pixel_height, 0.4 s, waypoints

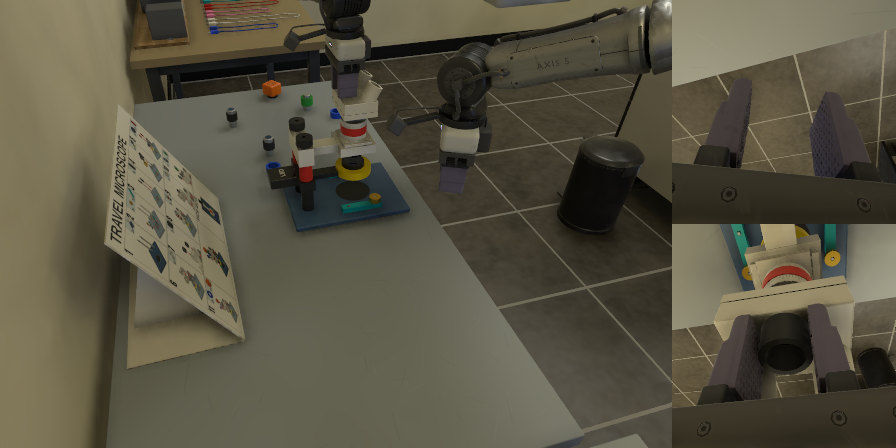R 13 419 939, -1 100 0, -27 0 96, 34. L 187 461 683, 0 100 0, 19 0 98, 44. Base. Camera 694, 0 64 77, 100 1 0

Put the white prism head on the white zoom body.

R343087271500500500466 L450175232500499500500 B500500500
